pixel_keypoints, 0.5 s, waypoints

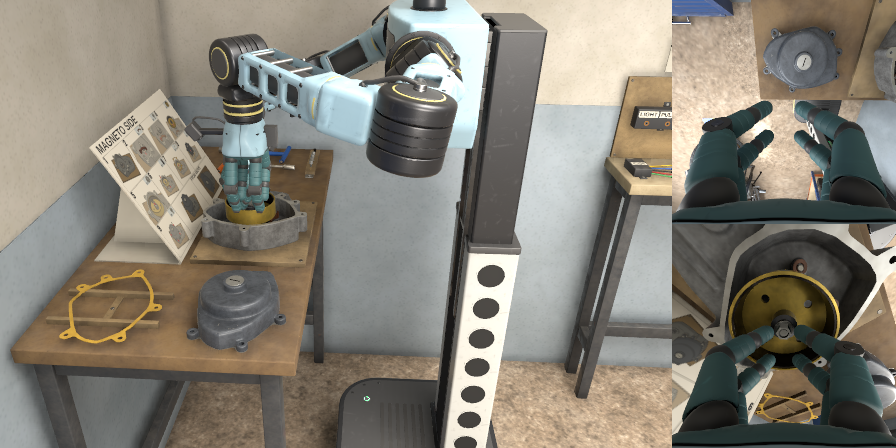R -204 -54 1308, -7 90 42, 75 32 -58, 20, tips 18 -18 131, 19 18 131, -19 18 131, -19 -18 131. L -138 -41 947, 0 88 47, 6 -47 88, 23, tips 19 19 131, 19 -20 131, -19 -20 131, -19 20 131. Base. Camera 1520, 0 -88 -47

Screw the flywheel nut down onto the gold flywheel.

R412384500408466481427458516t500501500i500500500m500501500r500500499 L409354500417453498412468502i500500500m500500499r500501500
